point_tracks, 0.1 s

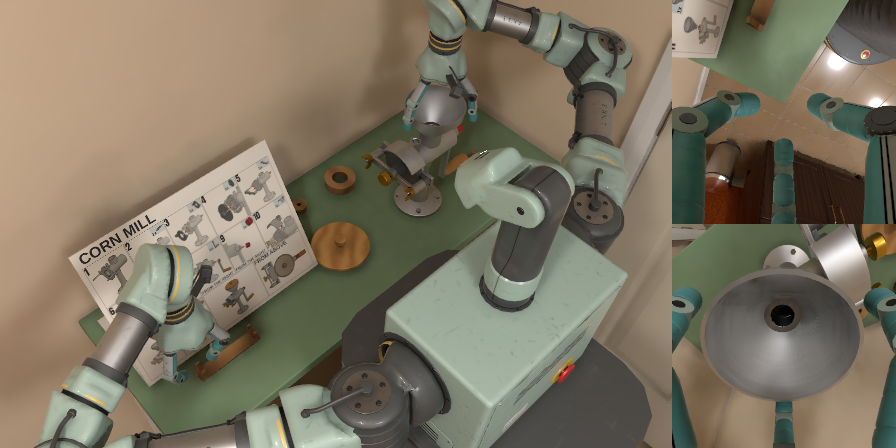R 196 -232 1389, -1 62 79, -95 -25 18, 136, tips 0 -77 147, 65 38 147, -66 38 147. L -232 214 1124, 1 62 78, 98 -14 11, 45, tips 0 30 146, 26 -15 147, -26 -15 147. Base. Camera 1227, 0 -62 -79
0: (441.3, 57.7, 1.295)
1: (472.2, 114.9, 1.375)
2: (395.5, 97.7, 1.404)
3: (0.000, -0.077, 0.147)
4: (0.065, 0.038, 0.147)
5: (-0.066, 0.038, 0.147)
10: (177.2, 317.7, 1.030)
11: (210.9, 352.8, 1.127)
12: (170.6, 359.3, 1.121)
13: (0.000, 0.030, 0.146)
14: (0.026, -0.015, 0.147)
15: (-0.026, -0.015, 0.147)
base: (0.000, 0.000, 0.000)

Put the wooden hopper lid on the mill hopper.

0: (441.2, 57.7, 1.295)
1: (472.7, 115.0, 1.375)
2: (395.1, 97.5, 1.404)
4: (0.067, 0.039, 0.147)
10: (177.1, 317.8, 1.030)
11: (210.9, 352.8, 1.127)
12: (170.5, 359.4, 1.121)
14: (0.027, -0.016, 0.147)
15: (-0.026, -0.016, 0.147)
